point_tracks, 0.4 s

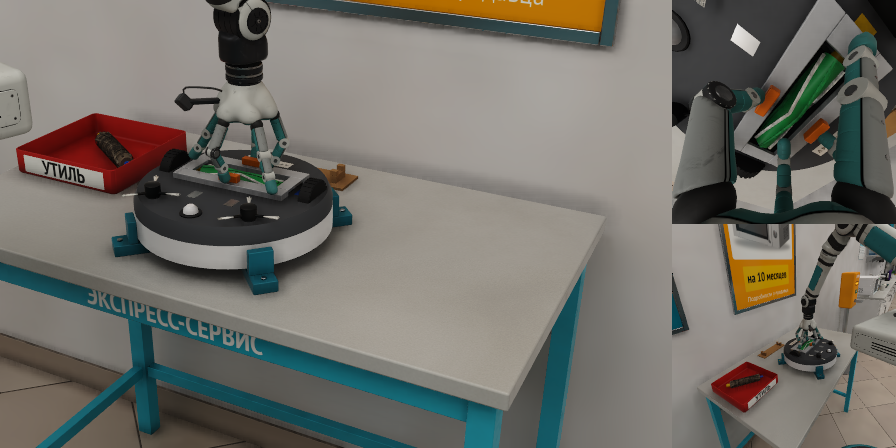R -147 -95 1547, -1 90 44, 70 -31 65, 71, tips 0 -47 146, 100 -32 140, 31 45 147, -16 23 142, -96 -32 143. Base. Camera 1561, 1 -90 -44
0: (244.1, 96.8, 1.494)
1: (225.3, 173.3, 1.517)
2: (266.7, 158.5, 1.576)
3: (0.000, -0.047, 0.146)
4: (0.100, -0.032, 0.140)
5: (0.031, 0.045, 0.147)
6: (-0.016, 0.023, 0.142)
7: (-0.096, -0.032, 0.143)
base: (0.000, 0.000, 0.000)

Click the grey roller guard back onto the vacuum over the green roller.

0: (243.4, 106.5, 1.499)
1: (228.4, 181.4, 1.528)
2: (262.6, 168.9, 1.576)
3: (0.000, -0.024, 0.139)
5: (0.016, 0.022, 0.141)
6: (-0.016, 0.022, 0.142)
7: (-0.099, -0.033, 0.140)
